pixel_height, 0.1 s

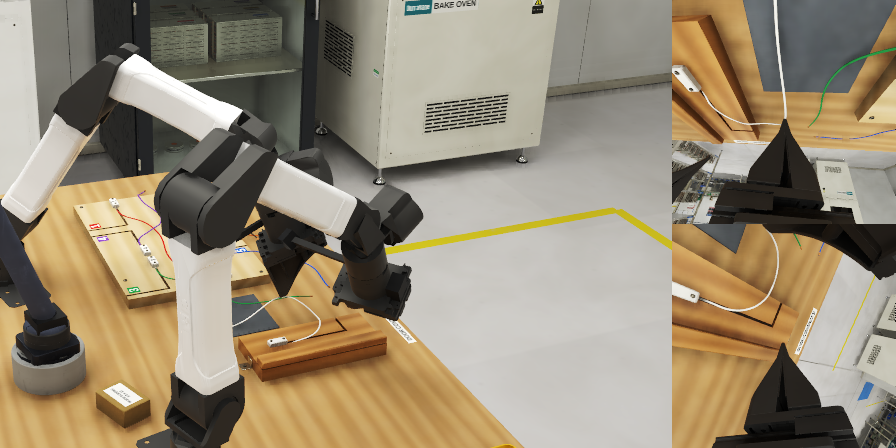R 63 835 1427, 18 84 52, 35 -55 76, 0. L -41 866 1512, 37 92 9, -22 -1 98, 0. Camera 914, 2 44 90, 100 -5 0

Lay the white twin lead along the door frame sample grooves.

R350303080 L286285053494506500500
